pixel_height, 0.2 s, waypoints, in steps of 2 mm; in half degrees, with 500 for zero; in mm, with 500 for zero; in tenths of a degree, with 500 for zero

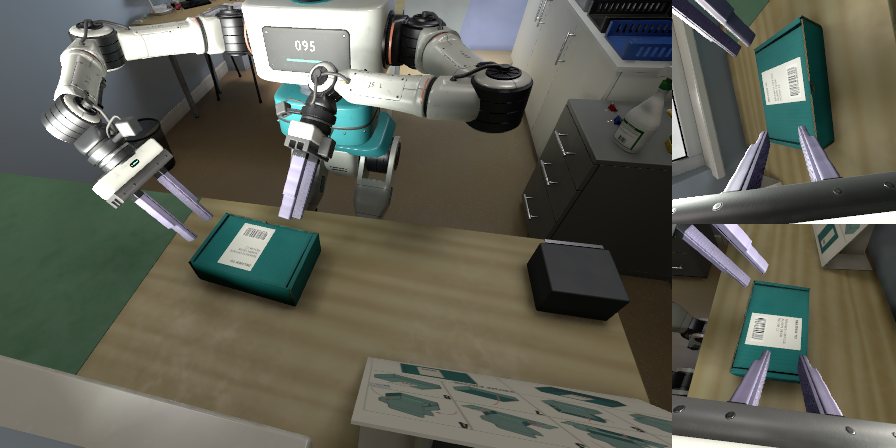R -305 466 433, 54 82 -19, -34 0 -94, 43. L -118 467 456, -32 70 -64, 22 71 66, 45. Base. Camera 1335, -5 74 67, 100 6 0

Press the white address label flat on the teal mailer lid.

R179209442500500500509 L314209441513505501509 B500500500
